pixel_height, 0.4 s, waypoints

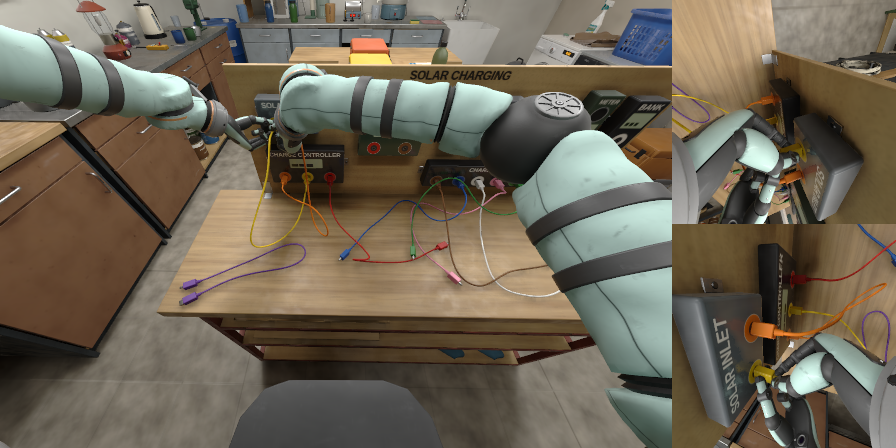R -139 253 491, -69 13 72, 17 98 -1, 0, tips 10 33 104, 14 46 105, 5 37 58. L -149 254 510, 79 2 62, 0 -100 3, 0, tips 15 -31 104, 13 -49 106, 5 -37 53. Base. Head 0 42. Camera 504, 0 76 65, 100 0 0

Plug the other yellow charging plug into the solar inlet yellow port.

R274127253500501500500t504517494i503484493m500500497 L271126251501500500500t503477489i506528485m500501501 B500500500
